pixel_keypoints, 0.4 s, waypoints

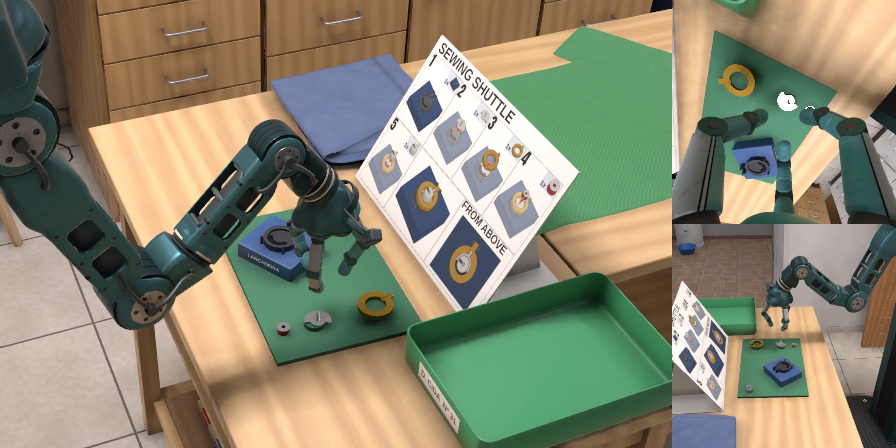R -18 68 1655, -3 77 63, -96 14 -23, 44, tips 0 -30 153, 26 15 153, -26 15 153. Camera 1220, 3 -77 -63

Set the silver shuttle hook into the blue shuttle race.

R488507517507593516464603516i500501500m500501500
